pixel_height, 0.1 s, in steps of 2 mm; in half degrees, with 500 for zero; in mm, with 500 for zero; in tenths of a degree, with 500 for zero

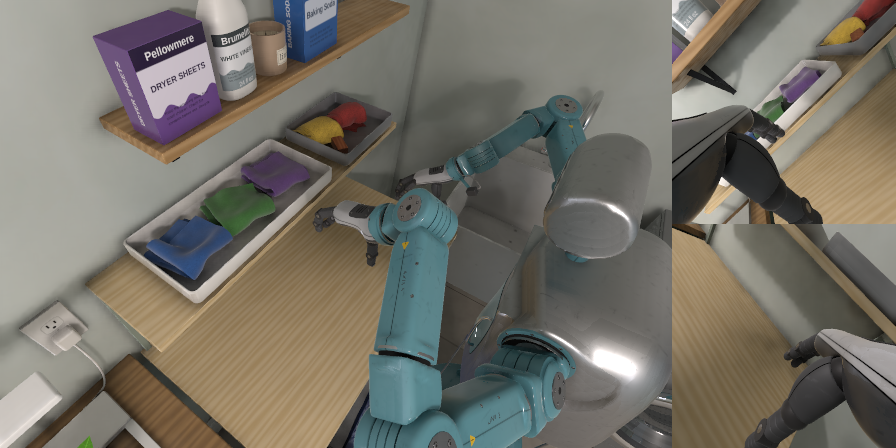R 262 756 766, -13 99 0, -95 -12 28, 96, tips 15 -12 123, 21 106 124, 4 106 126. L 36 543 436, -13 98 11, 77 17 -61, 96, tips 15 12 123, 21 -104 125, 4 -106 125. Base. Camera 1787, 2 75 66, 100 -3 0

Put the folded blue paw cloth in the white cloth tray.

R417200516500500500500t500500500i500500500m500500500 L347241622500500500500t500500500i500498500m500500500
